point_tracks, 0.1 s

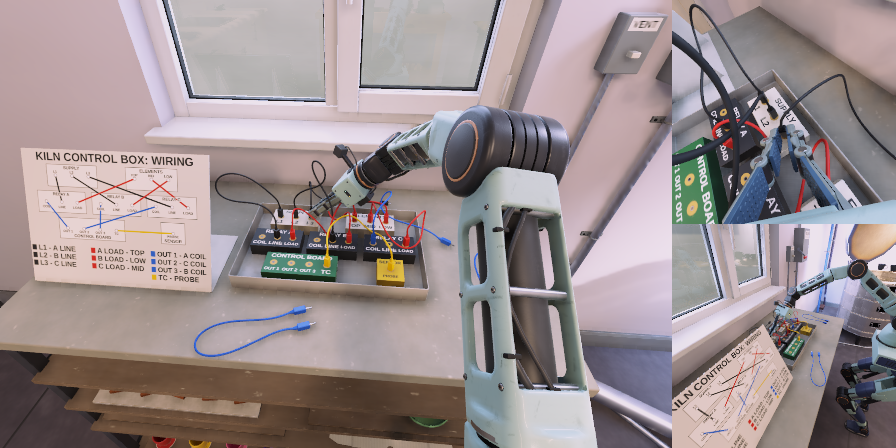R -50 -35 868, -63 39 67, 40 -57 71, 11. Base. Camera 589, 0 -77 -63
0: (345.4, 188.7, 0.787)
1: (313.2, 213.0, 0.857)
2: (318.4, 206.6, 0.879)
base: (0.000, 0.000, 0.000)

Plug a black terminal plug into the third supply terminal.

0: (344.8, 192.0, 0.796)
1: (314.3, 215.2, 0.869)
2: (317.7, 211.1, 0.884)
